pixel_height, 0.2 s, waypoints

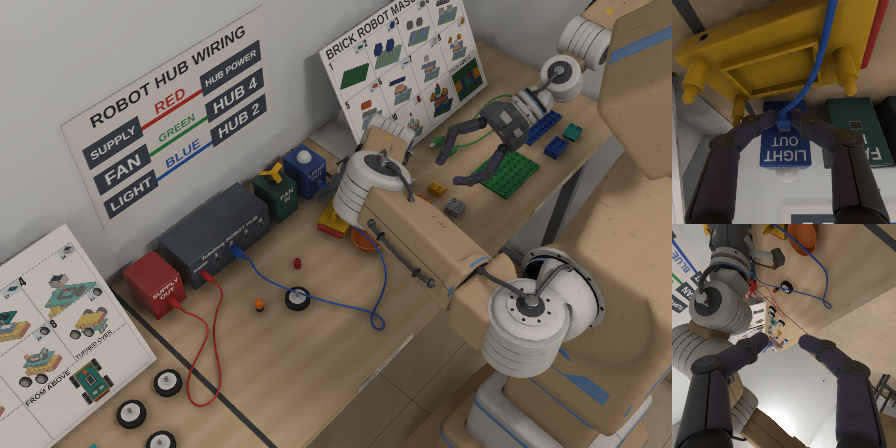R 199 926 854, -75 55 -36, 66 61 -44, 30, tips 0 -24 146, 0 23 146. L -22 1108 968, -42 80 42, -70 1 -71, 8, tips 0 12 145, 0 -13 146. Base. Camera 1152, 0 78 62, 100 1 0

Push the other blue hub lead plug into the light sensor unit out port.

R451168226500500500499t500499500i500501500 L326186044500500500492t500476487i500535479
